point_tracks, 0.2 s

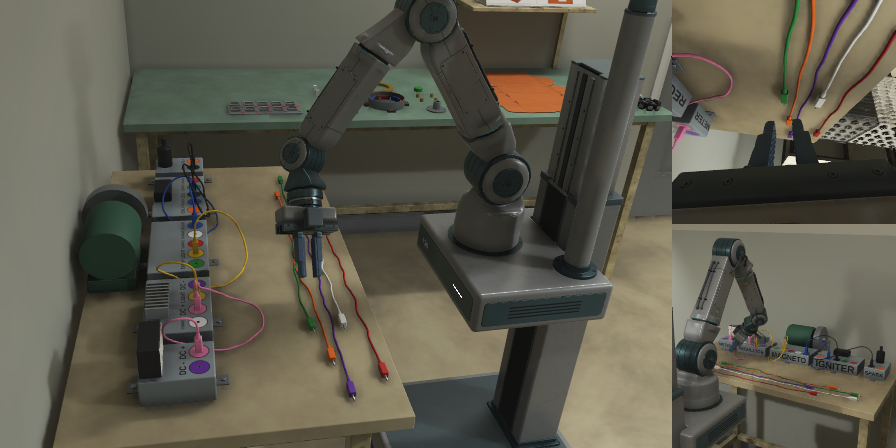R -50 88 1282, 7 98 -19, 91 2 41, 19. Base. Camera 1580, 5 -88 -48
0: (304.7, 207.7, 1.305)
1: (298.9, 270.1, 1.274)
2: (318.0, 269.8, 1.290)
base: (0.000, 0.000, 0.000)

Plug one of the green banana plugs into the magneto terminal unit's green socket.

0: (304.0, 220.9, 1.323)
1: (298.4, 281.8, 1.285)
2: (318.3, 281.2, 1.295)
